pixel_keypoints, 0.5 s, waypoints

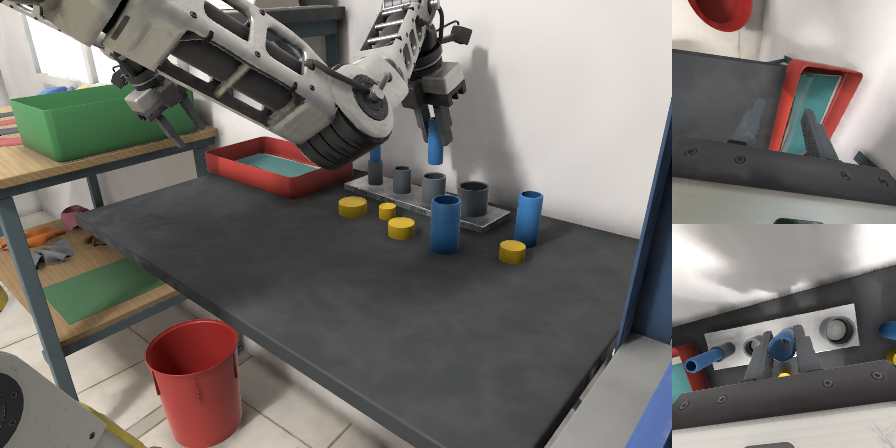R 166 -145 828, 32 73 61, 69 26 -67, 24. L -291 -181 997, 37 65 66, 60 -71 37, 45. Base. Camera 335, -4 -91 -41

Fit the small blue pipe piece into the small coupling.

R550274550558367543575370552 L316286500 B500500500
